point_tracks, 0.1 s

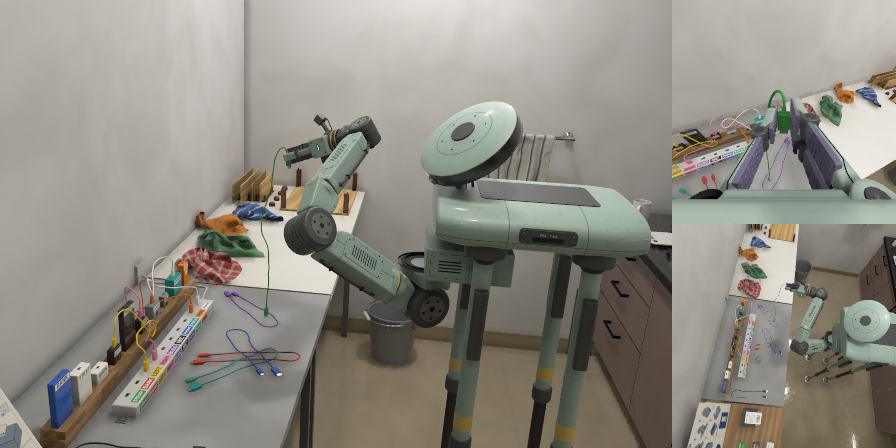R -124 -193 1878, -81 18 56, 50 -26 82, 16. Base. Camera 1734, 4 -95 -31
0: (325.3, 144.2, 1.812)
1: (287.5, 155.8, 1.863)
2: (294.6, 153.6, 1.893)
base: (0.000, 0.000, 0.000)

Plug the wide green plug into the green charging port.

0: (325.3, 144.2, 1.811)
1: (289.1, 155.3, 1.870)
2: (293.1, 154.0, 1.886)
